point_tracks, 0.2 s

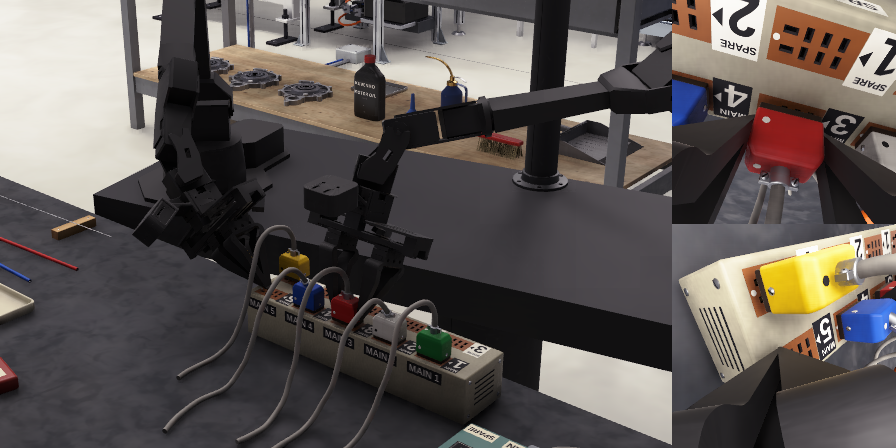R -90 69 1365, 55 82 -13, 54 -47 -70, 0. L 14 93 1275, -27 96 8, 77 26 -59, 33. Camera 678, -1 -92 -40
0: (208.1, 198.4, 1.381)
1: (256.8, 282.9, 1.372)
2: (264.8, 275.8, 1.358)
10: (375.6, 203.6, 1.265)
11: (365.3, 312.2, 1.259)
12: (329.4, 298.0, 1.290)

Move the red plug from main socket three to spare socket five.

0: (208.0, 198.4, 1.381)
1: (256.8, 282.9, 1.372)
2: (264.8, 275.7, 1.358)
10: (371.8, 200.5, 1.266)
11: (360.8, 308.0, 1.261)
12: (331.7, 297.7, 1.287)
